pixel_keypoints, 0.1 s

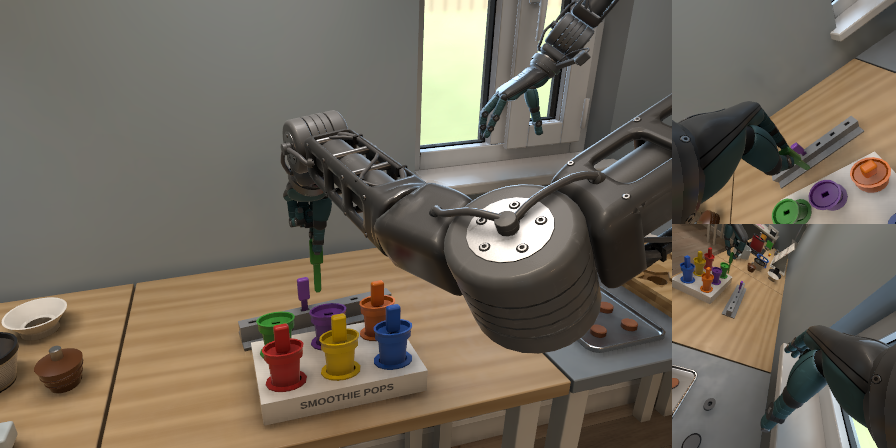R 396 -209 1132, 4 92 40, -100 3 2, 96, tips 15 -12 123, 21 106 124, 4 106 125, -13 107 122. L -34 31 833, 3 92 39, 27 37 -89, 1, tips 15 -34 125, 16 -56 126, 6 -44 65, -10 -42 57. Base. Camera 568, -4 -92 -40

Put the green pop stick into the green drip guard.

R680278500 L449435456455546460453539456t501490497i502510497m500500500r500500500 B500500500
